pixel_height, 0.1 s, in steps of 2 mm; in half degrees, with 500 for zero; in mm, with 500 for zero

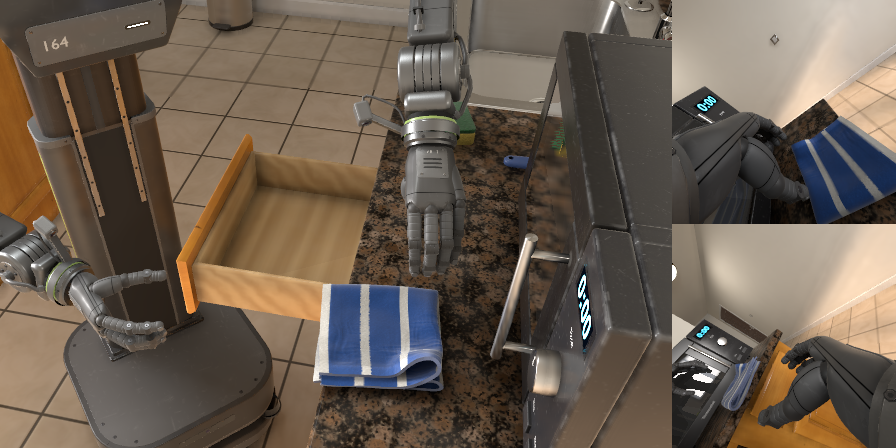R -220 623 539, 99 -4 13, 13 17 -98, 66, tips 13 0 105, 18 78 106, 4 79 105, -11 79 102, -23 80 90. L 101 508 526, 0 98 -22, 1 22 98, 63, tips 12 -2 105, 18 -78 105, 3 -78 105, -11 -78 102, -23 -79 90. Camera 1545, 1 67 74, 100 -2 0

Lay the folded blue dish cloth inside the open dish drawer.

R173311462475500506500t500500500i500500500m500500500r500500500l500500500 L398246515492491498502t500501500i500499500m500499500r500499500l500499500
